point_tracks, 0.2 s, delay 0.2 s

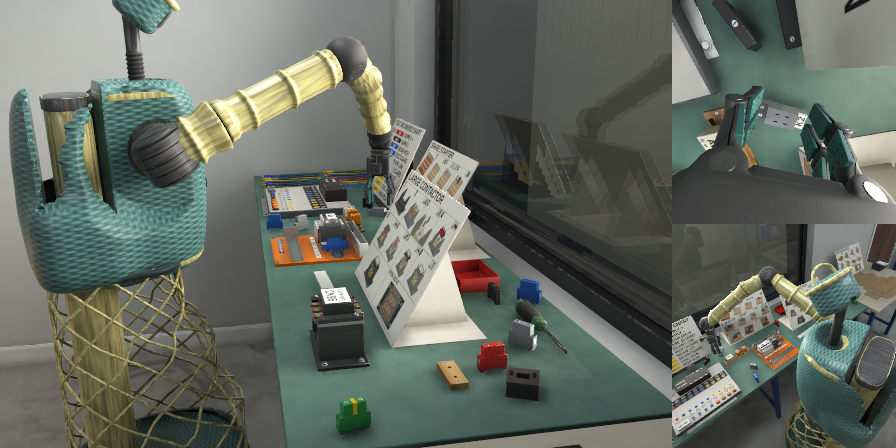R 151 -86 2161, 2 96 27, 93 8 -37, 61. Base. Camera 565, -3 -96 -27
0: (379.1, 162.9, 2.129)
1: (368.0, 197.0, 2.176)
2: (390.7, 198.6, 2.146)
base: (0.000, 0.000, 0.000)

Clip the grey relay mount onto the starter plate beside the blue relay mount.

0: (379.0, 168.2, 2.132)
1: (372.1, 202.3, 2.175)
2: (386.5, 203.4, 2.156)
